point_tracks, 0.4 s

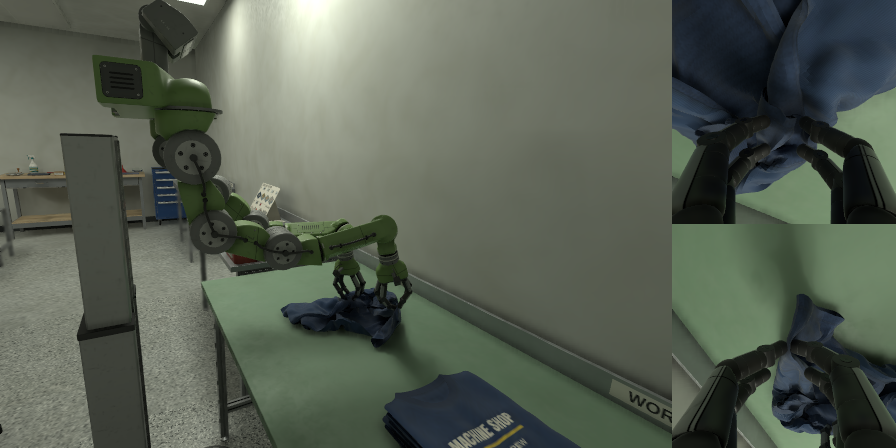R 191 246 1101, 22 91 34, -97 24 -3, 0, tips 19 -3 143, 18 13 146, -18 32 146, -18 -24 146. L 55 266 1337, 13 95 29, -85 -5 53, 31, tips 18 24 146, 18 -23 146, -18 -23 146, -18 23 146. Base. Camera 1435, 3 -98 -22
0: (389.9, 268.2, 1.060)
1: (399.2, 300.8, 1.101)
2: (393.0, 302.4, 1.100)
3: (0.019, -0.003, 0.143)
4: (0.018, 0.013, 0.146)
5: (-0.018, 0.032, 0.146)
6: (-0.018, -0.024, 0.146)
10: (345.7, 264.1, 1.302)
11: (343.7, 291.9, 1.350)
12: (355.4, 293.9, 1.323)
13: (0.018, 0.024, 0.146)
14: (0.018, -0.023, 0.146)
15: (-0.018, -0.023, 0.146)
16: (-0.018, 0.023, 0.146)
base: (0.000, 0.000, 0.000)

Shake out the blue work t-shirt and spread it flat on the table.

0: (389.9, 268.2, 1.060)
1: (399.2, 300.8, 1.101)
2: (393.0, 302.4, 1.101)
3: (0.018, 0.003, 0.140)
4: (0.018, -0.001, 0.139)
5: (-0.018, 0.031, 0.146)
6: (-0.018, -0.024, 0.147)
10: (345.7, 264.1, 1.302)
11: (344.8, 292.2, 1.347)
12: (354.2, 293.8, 1.326)
13: (0.018, 0.018, 0.146)
14: (0.018, -0.018, 0.146)
15: (-0.018, -0.018, 0.146)
16: (-0.018, 0.018, 0.146)
